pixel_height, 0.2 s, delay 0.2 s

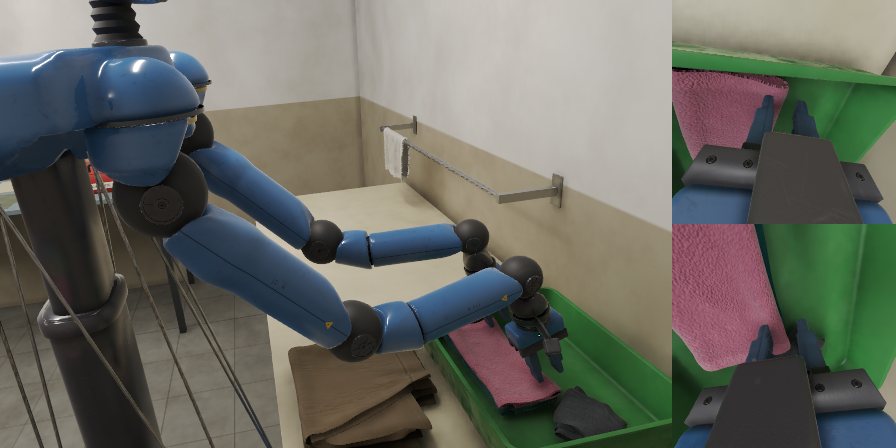R 364 635 790, 31 95 6, 93 -31 20, 32. L 324 634 980, 30 95 7, 93 -31 20, 27. Base. Camera 702, -3 36 93, 100 7 0

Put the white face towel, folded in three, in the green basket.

R547349111503500486511 L496299112503500486516 B500500500
